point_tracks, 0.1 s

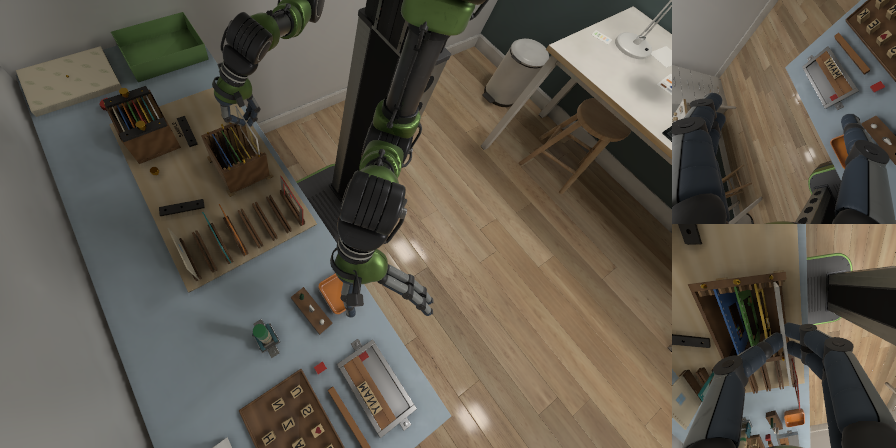R -249 -282 898, -2 34 94, 86 -48 20, 0, tips 0 -8 145, 12 7 147, -12 8 147. L 91 151 601, 45 74 50, -86 21 47, 126, tips 0 75 145, 12 -74 147, -12 -74 147. Base. Camera 917, 9 -41 -91
0: (231.3, 86.7, 0.786)
1: (239.9, 120.5, 0.896)
2: (246.6, 117.5, 0.900)
3: (0.000, -0.008, 0.145)
4: (0.012, 0.007, 0.147)
5: (-0.012, 0.008, 0.147)
10: (357.2, 261.1, 0.541)
11: (349.7, 309.7, 0.635)
12: (424.8, 302.0, 0.567)
13: (0.000, 0.075, 0.145)
14: (0.012, -0.074, 0.147)
15: (-0.012, -0.074, 0.147)
base: (0.000, 0.000, 0.000)

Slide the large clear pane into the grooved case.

0: (232.9, 96.0, 0.820)
1: (241.3, 128.4, 0.929)
2: (247.7, 125.4, 0.933)
3: (0.000, 0.003, 0.140)
4: (0.012, -0.002, 0.143)
5: (-0.012, 0.001, 0.144)
10: (357.2, 261.2, 0.541)
11: (349.6, 309.7, 0.635)
12: (424.7, 302.1, 0.567)
